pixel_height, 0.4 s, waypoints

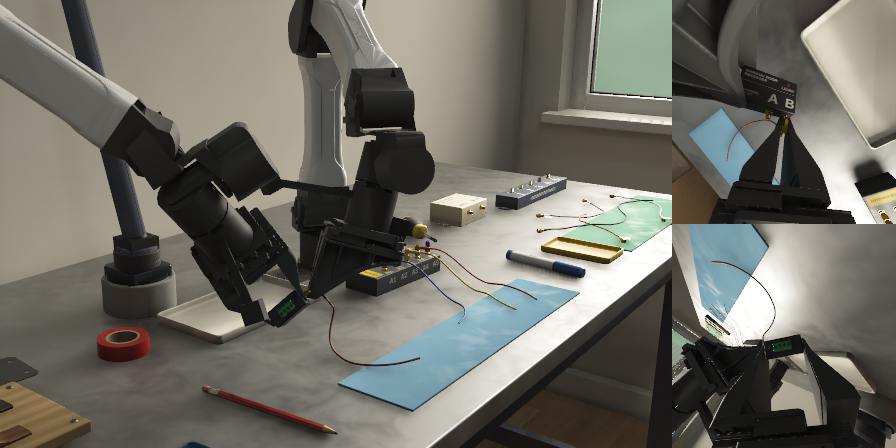R -60 347 891, 42 73 53, -78 59 -21, 44. L -27 348 952, -25 94 -21, -10 19 98, 7. Camera 417, 0 27 96, 100 0 0

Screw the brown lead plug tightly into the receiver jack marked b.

R283304070500500500490 L313287070425562480493
